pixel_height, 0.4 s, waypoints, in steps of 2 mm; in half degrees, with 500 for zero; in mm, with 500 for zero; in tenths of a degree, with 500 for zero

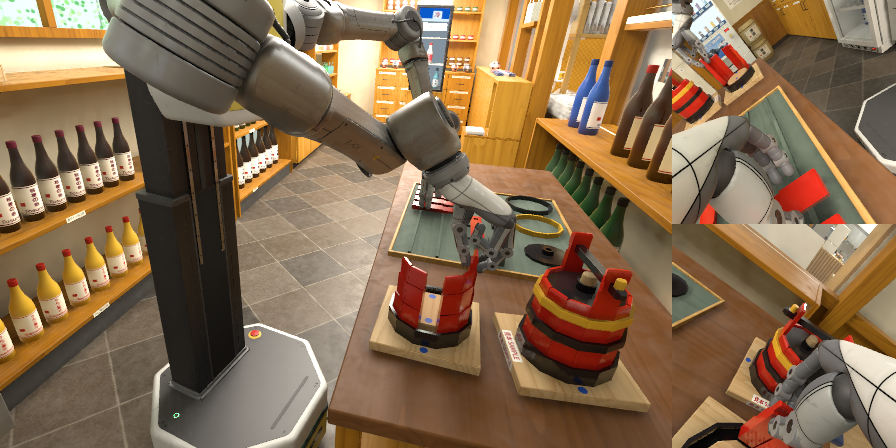R 233 313 543, 0 100 0, 96 0 -29, 5, tips 17 40 134, 26 62 135, 7 61 135, -11 47 60. L 283 425 1079, -1 100 0, 28 0 96, 37, tips 14 -24 134, 25 -77 135, 7 -77 135, -11 -43 72. Base. Camera 1267, 2 43 90, 100 -4 0

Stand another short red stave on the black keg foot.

R470270467500500500495t498517494i498491497m500492496r500499500 L424203416500500500490t501495500i500505500m500505500r500500501 B500500500
